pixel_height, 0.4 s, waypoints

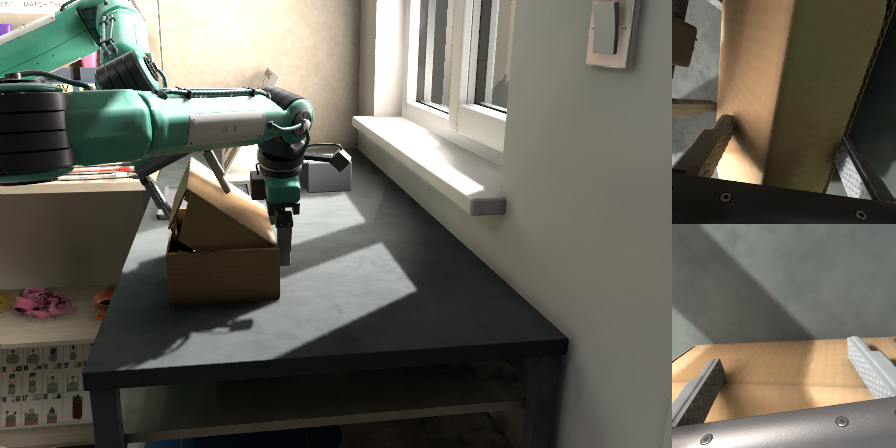R -87 326 1012, -5 96 26, 18 26 -95, 110. L -218 270 1025, 44 89 8, -88 45 -17, 88. Base. Camera 394, 0 29 96, 100 -1 0

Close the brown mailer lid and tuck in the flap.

R277236067500499501500 L198209107494499528496 B500500500
